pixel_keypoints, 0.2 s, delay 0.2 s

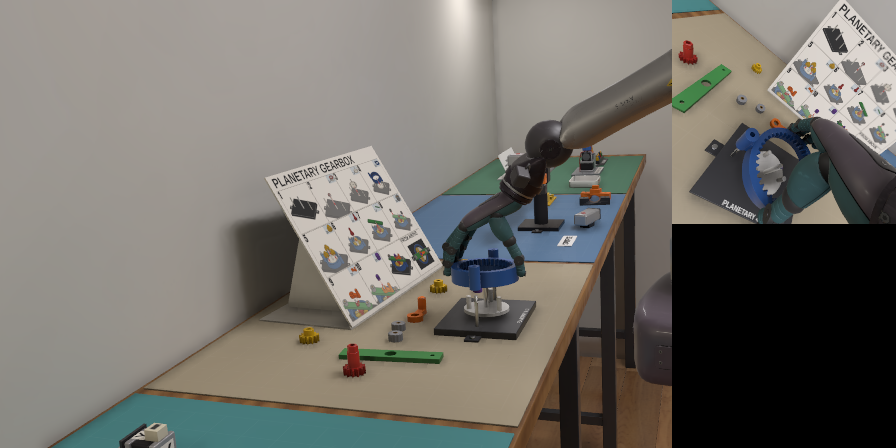R 249 78 1419, 8 98 17, -91 1 41, 96, tips 15 -14 121, 21 109 122, 4 108 125, -12 104 122, -28 102 104. Camera 467, -8 -98 -20

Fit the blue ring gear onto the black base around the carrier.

R643470498679575502615573501t497508501i500491503m501492501r501496501l500501500
